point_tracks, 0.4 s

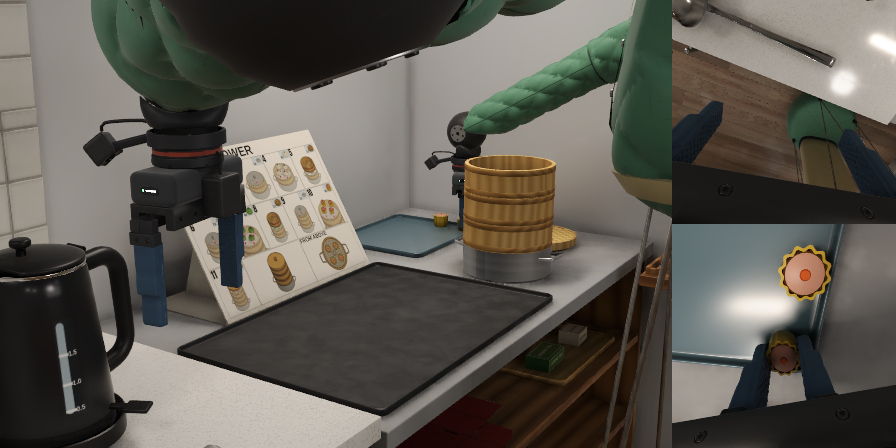R 295 -5 2062, 2 97 24, 28 -24 93, 26. L -130 63 836, 2 97 24, 45 -22 86, 110. Base. Camera 529, -1 -97 -25
0: (465.2, 169.2, 2.033)
1: (462.8, 223.3, 2.041)
2: (465.7, 218.5, 2.084)
10: (187.3, 163.1, 0.807)
11: (233.1, 271.8, 0.892)
12: (150.4, 312.5, 0.780)
base: (0.000, 0.000, 0.000)

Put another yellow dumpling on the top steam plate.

0: (469.2, 148.3, 1.994)
1: (465.7, 203.4, 2.004)
2: (470.3, 199.1, 2.044)
10: (187.0, 163.2, 0.807)
11: (232.8, 271.8, 0.893)
12: (150.2, 312.5, 0.781)
